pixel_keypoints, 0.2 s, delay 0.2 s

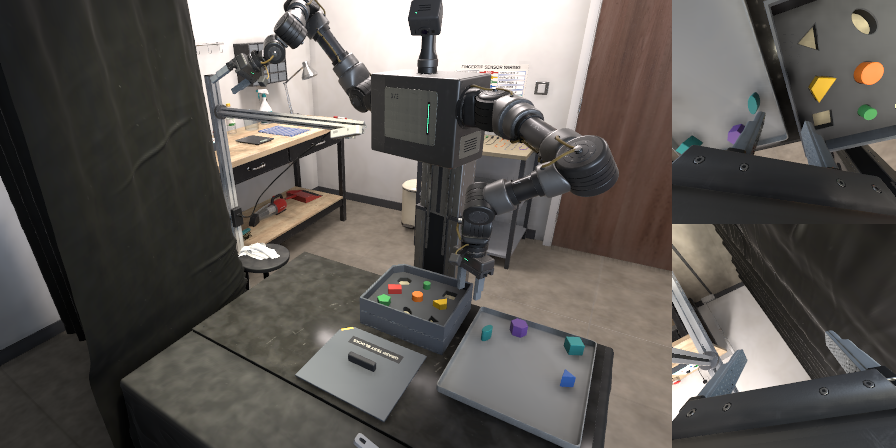R -373 -469 1387, -84 45 30, -32 1 -95, 110. L 373 185 1154, 4 90 43, -45 -37 81, 52. Base. Camera 815, -4 -90 -43

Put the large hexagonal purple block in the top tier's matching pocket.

R417261500 L676551488660597489680617488 B500500500
